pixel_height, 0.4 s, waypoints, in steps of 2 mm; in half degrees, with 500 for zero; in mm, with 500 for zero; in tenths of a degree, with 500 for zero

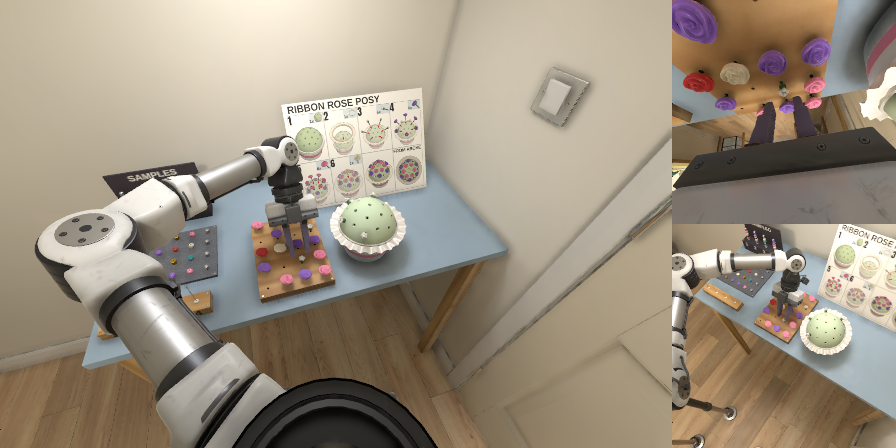R -86 527 419, 15 87 -48, 95 0 30, 26. Base. Camera 1378, 0 72 69, 100 0 0

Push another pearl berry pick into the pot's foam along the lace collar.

R300255414500501500500
